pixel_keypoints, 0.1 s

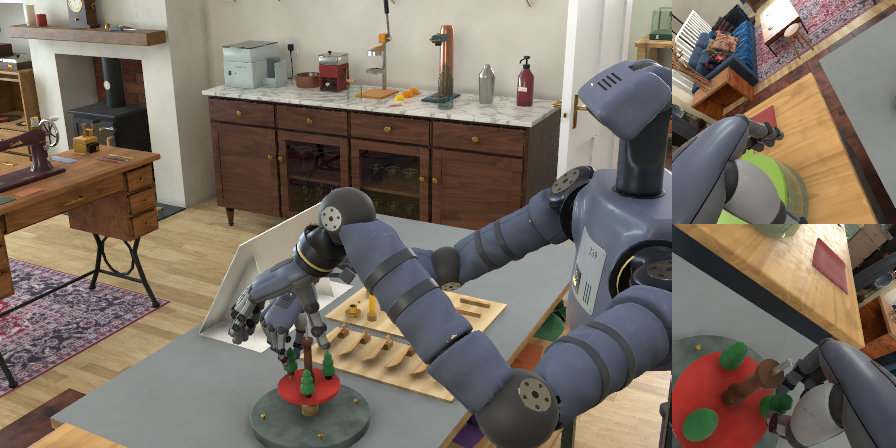R -92 264 1595, 3 93 36, -64 30 -71, 9, tips 15 28 124, 16 59 126, 7 45 63, -10 43 56, -22 42 51. L -73 157 1136, 3 94 35, 94 10 -34, 96, tips 15 12 123, 21 -106 124, 4 -106 125, -13 -107 122, -28 -104 102. Base. Camera 930, -3 -94 -35

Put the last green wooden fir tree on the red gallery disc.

R449622502457699500450705504t502515496i502485495m500500500r500500500l500500500 L443547500 B500500500
